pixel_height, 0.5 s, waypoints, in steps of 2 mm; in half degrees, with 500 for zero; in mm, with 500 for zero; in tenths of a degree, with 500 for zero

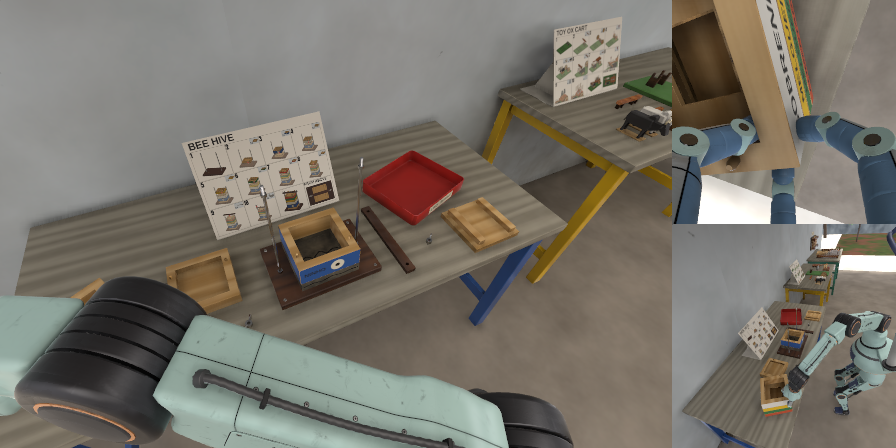R -503 636 187, -5 97 22, 13 23 -97, 23, tips 0 -22 147, 17 8 145, -16 8 145. Base. Camera 1521, 0 74 68, 100 0 0

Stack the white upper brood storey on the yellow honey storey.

R061384441501500500526t500490499i512508501m488507501 B500500500
